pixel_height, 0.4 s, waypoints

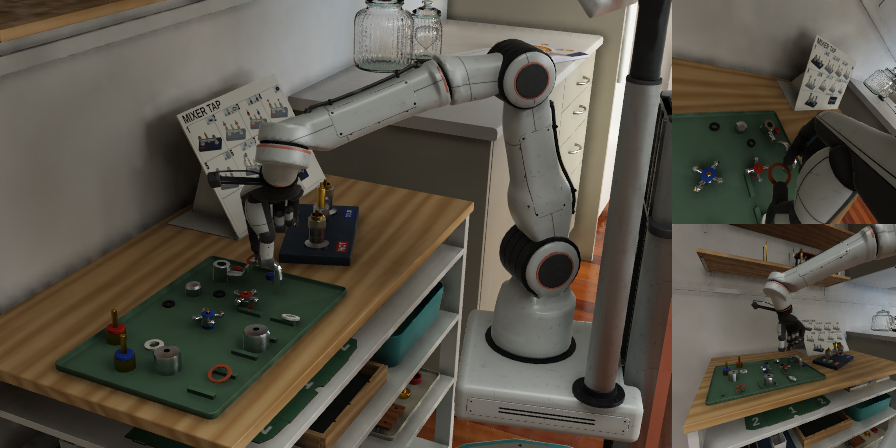R -128 739 1541, 0 100 -1, -24 1 97, 17, tips 24 39 155, 24 92 157, 9 63 92, -14 60 82, -31 58 74. Base. Camera 857, 1 40 92, 100 -1 0

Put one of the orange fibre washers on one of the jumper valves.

R277227136501499500485t500504499i500496499m500500500r500500499l500500501 B500500500
